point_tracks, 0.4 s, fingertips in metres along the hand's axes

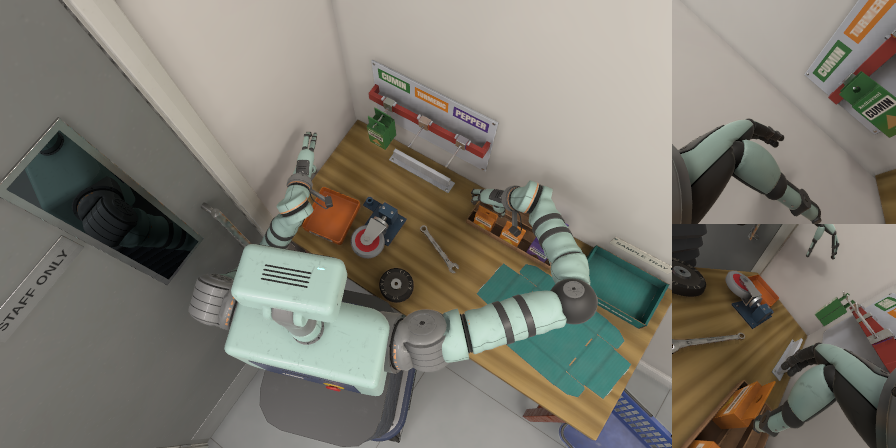R 415 -45 1467, 17 29 94, -81 -50 30, 66, tips 13 0 104, 17 79 105, 3 79 105. L -61 -191 1459, 17 -35 92, 2 94 35, 81, tips 13 10 103, 18 -89 104, 3 -90 105. Base. Camera 2406, -15 -34 -93
0: (491.5, 191.3, 1.354)
1: (501.3, 214.4, 1.453)
2: (473.0, 199.0, 1.480)
3 thumb: (0.013, 0.000, 0.104)
4 index: (0.017, 0.079, 0.105)
5 middle: (0.003, 0.079, 0.105)
10: (302.5, 163.5, 1.349)
11: (313.3, 170.5, 1.477)
12: (311.9, 134.1, 1.442)
13 thumb: (0.013, 0.010, 0.103)
14 index: (0.018, -0.089, 0.104)
15 middle: (0.003, -0.090, 0.105)
base: (0.000, 0.000, 0.000)

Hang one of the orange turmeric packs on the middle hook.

0: (493.2, 191.5, 1.358)
1: (503.1, 214.5, 1.458)
2: (474.8, 199.1, 1.484)
10: (302.3, 163.9, 1.348)
11: (313.1, 170.8, 1.477)
12: (311.7, 134.4, 1.441)
15 middle: (0.003, -0.089, 0.105)
